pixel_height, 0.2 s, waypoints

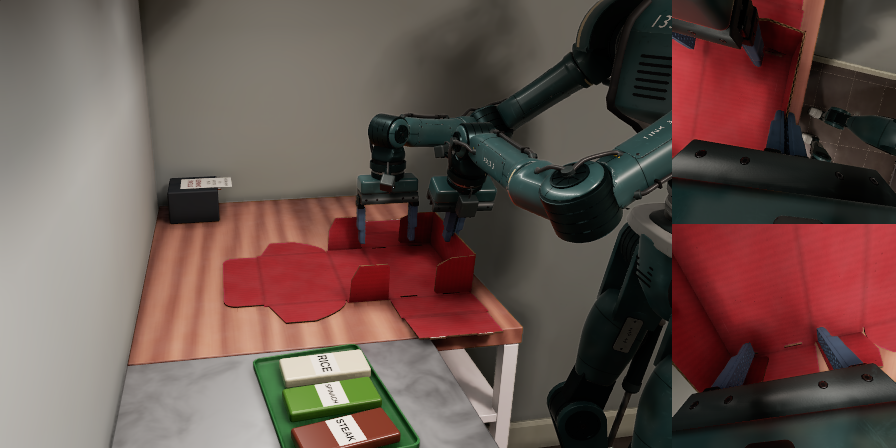R 101 470 1226, 1 100 0, -99 1 -15, 88. L 217 443 1164, -9 93 35, 99 3 17, 3. Base. Camera 508, 0 34 94, 100 0 0

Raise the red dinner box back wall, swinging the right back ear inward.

R363231046497500499500 L450239052500500498501 B500500500
